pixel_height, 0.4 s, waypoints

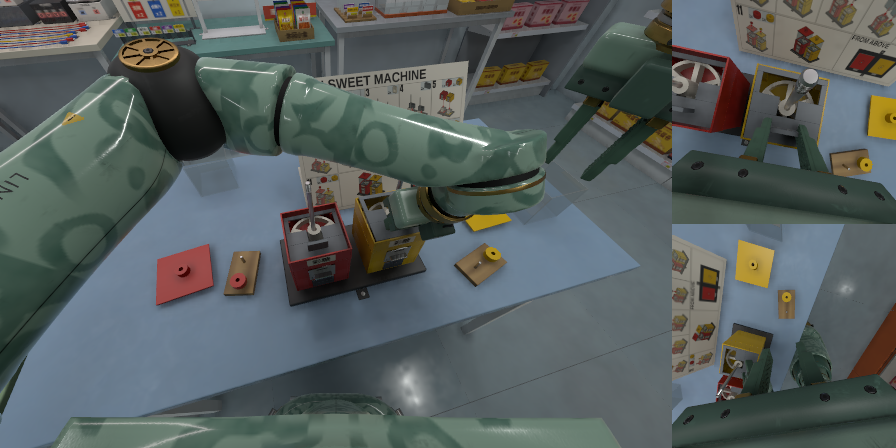R 289 195 238, 0 100 0, 71 0 -71, 34. L 115 344 256, -14 91 40, 97 4 24, 35. Base. Head 0 54. Camera 498, 0 81 59, 100 0 0

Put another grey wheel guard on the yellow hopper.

R573159303 L399222146497500496466 B500500500
